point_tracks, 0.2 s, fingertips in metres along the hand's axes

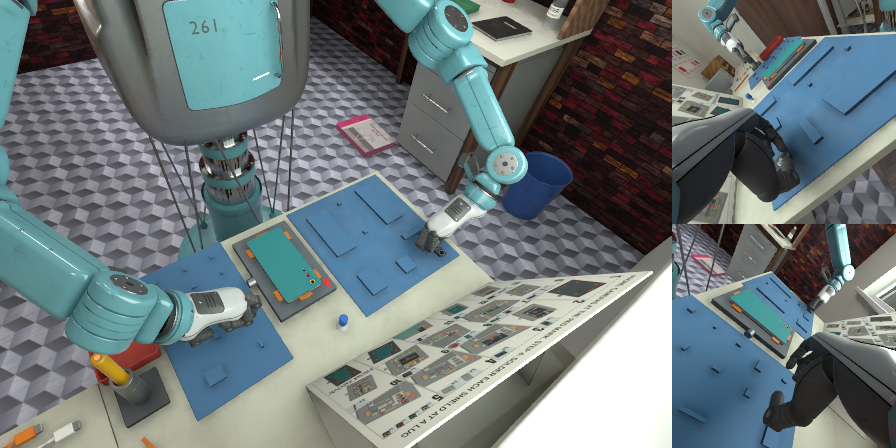R -175 169 598, -9 63 77, 86 -35 38, 25, tips 16 19 106, 17 74 107, 7 44 74. L 206 47 800, -9 63 77, 81 -41 42, 4, tips 18 -33 106, 19 -60 108, 7 -44 69. Base. Camera 641, 9 -63 -77
0: (213.8, 292.1, 0.505)
1: (212.5, 334.4, 0.590)
2: (239.4, 321.8, 0.607)
3 thumb: (0.016, 0.019, 0.106)
4 index: (0.017, 0.074, 0.107)
5 middle: (0.007, 0.044, 0.074)
10: (448.7, 208.2, 0.707)
11: (434.5, 242.5, 0.805)
12: (426.7, 247.3, 0.795)
13 thumb: (0.018, -0.033, 0.106)
14 index: (0.019, -0.060, 0.108)
15 middle: (0.007, -0.044, 0.069)
base: (0.000, 0.000, 0.000)

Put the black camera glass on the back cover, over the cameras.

0: (213.8, 292.0, 0.505)
1: (212.4, 334.4, 0.590)
2: (239.5, 321.7, 0.607)
4 index: (0.016, 0.074, 0.107)
10: (450.2, 205.0, 0.700)
11: (435.3, 240.3, 0.798)
12: (428.3, 244.6, 0.789)
13 thumb: (0.018, -0.034, 0.105)
14 index: (0.019, -0.057, 0.107)
15 middle: (0.007, -0.044, 0.068)
